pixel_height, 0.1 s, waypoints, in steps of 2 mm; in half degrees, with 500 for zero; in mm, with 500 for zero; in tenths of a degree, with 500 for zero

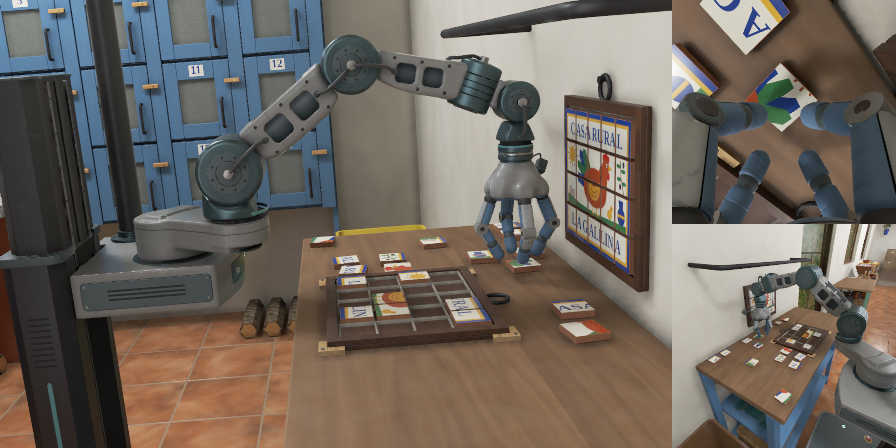R 296 358 1259, -1 100 0, 7 0 -100, 47, tips 0 -33 158, 33 0 157, 0 33 158, -32 0 157. Base. Camera 1224, -2 22 97, 100 8 0

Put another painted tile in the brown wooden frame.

R520253424501499499501t500499500i500500500m500500500r499500500 B500500500
